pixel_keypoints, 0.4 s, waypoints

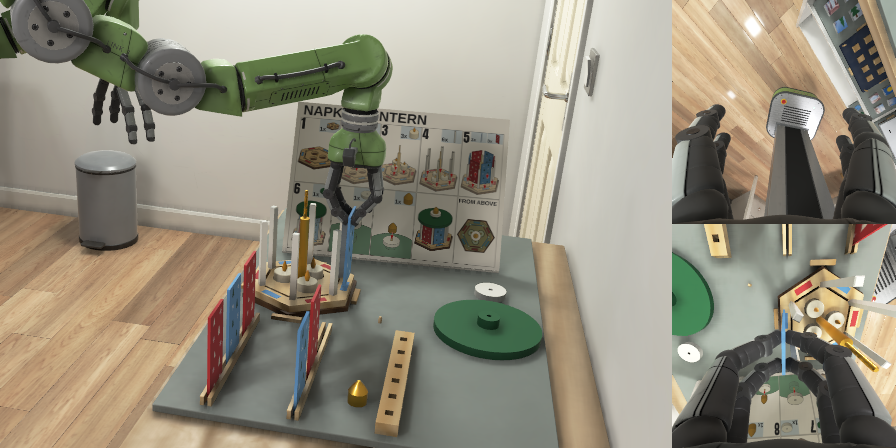R 27 -17 1355, -7 93 37, -98 -13 13, 0, tips 18 -7 146, 18 7 145, -18 6 146, -18 -8 146. L -414 -189 1565, -7 93 37, 65 32 -68, 126, tips 18 74 147, 18 -74 147, -18 -74 147, -18 74 147. Base. Camera 657, 7 -93 -37

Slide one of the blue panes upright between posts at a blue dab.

R521385501521488501509485501t500513494i500483491m500480490r500519490 L286262500 B500500500
